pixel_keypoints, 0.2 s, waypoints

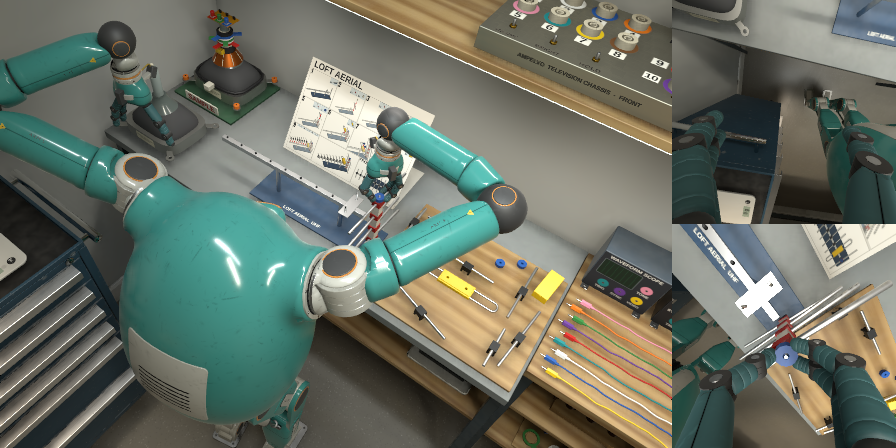R 107 -71 1304, -7 61 79, 93 -26 28, 14, tips 0 -16 145, 12 15 146, -12 16 146. L -453 -224 1228, -6 62 78, 89 39 -24, 126, tips 0 75 145, 12 -74 147, -12 -74 147. Base. Camera 1186, 6 -62 -78

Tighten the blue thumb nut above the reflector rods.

R548406500534459499550453500t500498500i500503500m500503500 L296295500 B500500500
